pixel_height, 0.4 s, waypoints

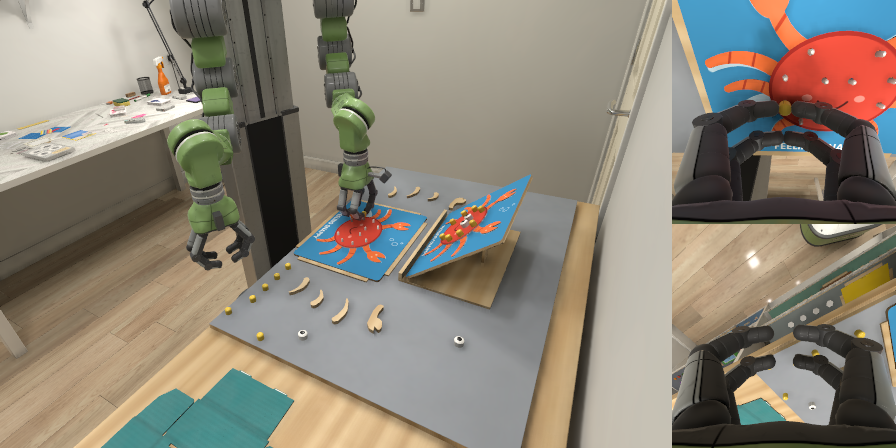R -263 506 694, 0 100 0, 87 0 49, 19, tips 18 -17 130, 18 17 130, -18 17 131, -18 -18 131. L 24 549 925, 0 100 0, -52 0 -86, 11, tips 18 14 131, 18 -13 131, -18 -7 130, -18 7 130. Base. Camera 580, -3 53 85, 100 6 0

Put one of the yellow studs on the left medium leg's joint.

R224259074500499500500t500500500i500500500m500500500r500500500 L357212035501500501507t500503500i500496500m500493500r500507500 B500500500
